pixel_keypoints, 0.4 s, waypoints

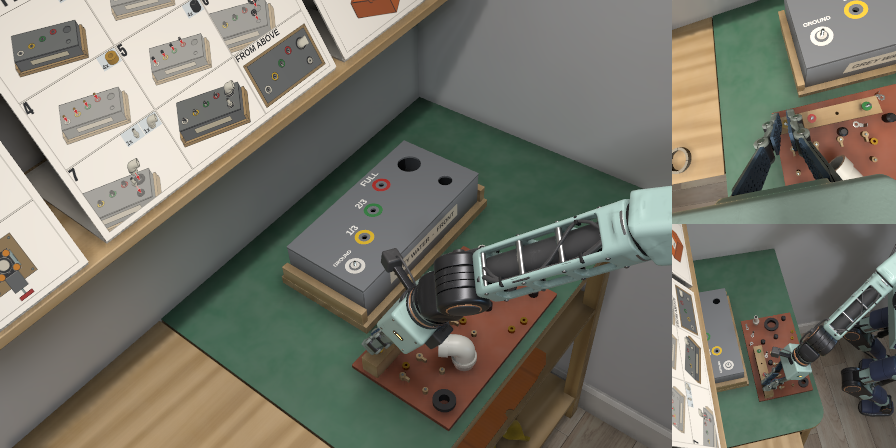R 65 179 1210, -33 37 87, 63 -60 49, 12. Base. Camera 1871, -10 -69 -71

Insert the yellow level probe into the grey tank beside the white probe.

R572641501536678503544665498
